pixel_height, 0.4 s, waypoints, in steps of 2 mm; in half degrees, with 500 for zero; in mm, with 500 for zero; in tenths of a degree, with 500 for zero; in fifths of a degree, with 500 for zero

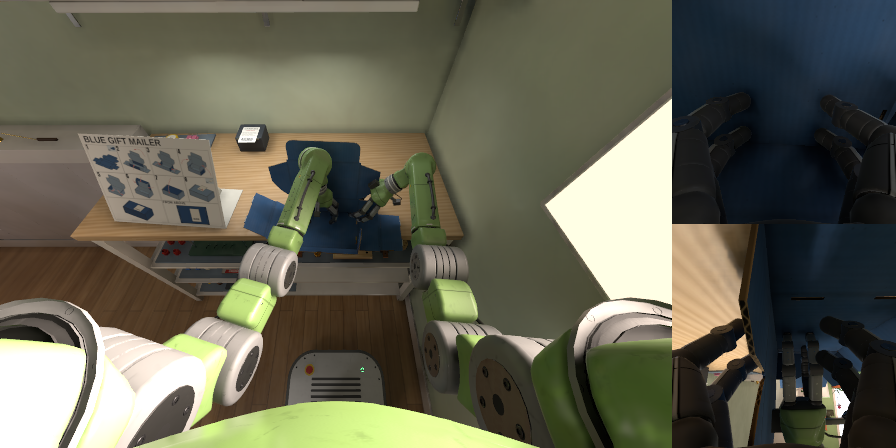R 68 626 508, -68 73 2, -3 0 -100, 65, tips 18 -40 146, 18 40 146, -18 40 147, -18 -29 147. L -58 658 488, 0 100 1, -100 0 2, 62, tips 18 40 146, 18 -38 146, -18 -41 146, -18 40 146. Base. Head 0 55. Camera 1535, 0 82 57, 100 0 0

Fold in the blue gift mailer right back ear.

R373207461500500498499t500500500i500500500m500500500r500490500 L319218434499500500511i500489502m500500501r500494500 B500500501
